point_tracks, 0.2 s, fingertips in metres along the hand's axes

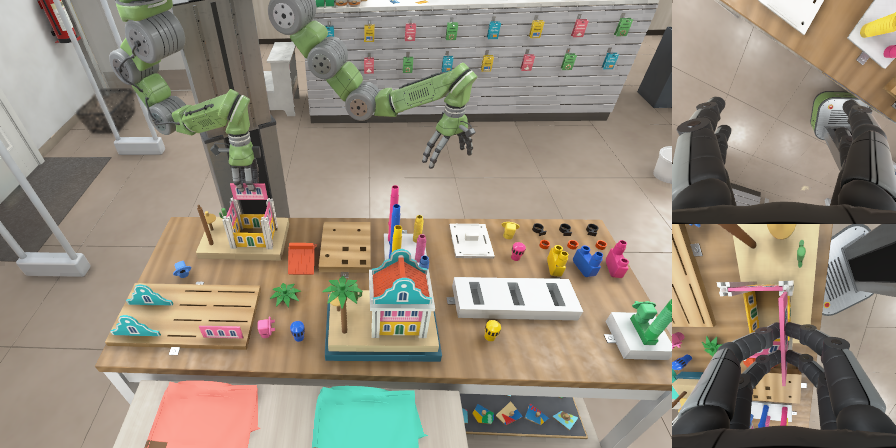R -268 -114 1299, 3 80 60, 7 -60 80, 0, tips 18 -7 146, 18 7 146, -18 7 146, -18 -7 146. L 360 -222 1375, 4 73 68, -90 33 -30, 126, tips 18 74 147, 18 -74 147, -18 -74 147, -18 74 147. Base. Camera 986, -4 -73 -68
0: (240.9, 150.3, 1.227)
1: (246.4, 187.5, 1.291)
2: (248.0, 184.0, 1.307)
3 thumb: (0.018, -0.007, 0.146)
4 index: (0.018, 0.007, 0.146)
5 middle: (-0.018, 0.007, 0.146)
6 ring: (-0.018, -0.007, 0.146)
10: (452.0, 121.0, 1.293)
11: (427.8, 160.8, 1.353)
12: (464.8, 148.2, 1.396)
13 thumb: (0.018, 0.074, 0.147)
14 index: (0.018, -0.074, 0.147)
15 middle: (-0.018, -0.074, 0.147)
16 ring: (-0.018, 0.074, 0.147)
base: (0.000, 0.000, 0.000)

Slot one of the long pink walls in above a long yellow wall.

0: (241.6, 152.3, 1.232)
1: (247.0, 189.3, 1.296)
2: (248.6, 185.8, 1.312)
3 thumb: (0.019, 0.009, 0.138)
4 index: (0.018, -0.018, 0.133)
5 middle: (-0.018, -0.015, 0.133)
6 ring: (-0.018, 0.016, 0.133)
10: (452.0, 121.1, 1.293)
11: (427.8, 160.8, 1.353)
12: (464.8, 148.2, 1.396)
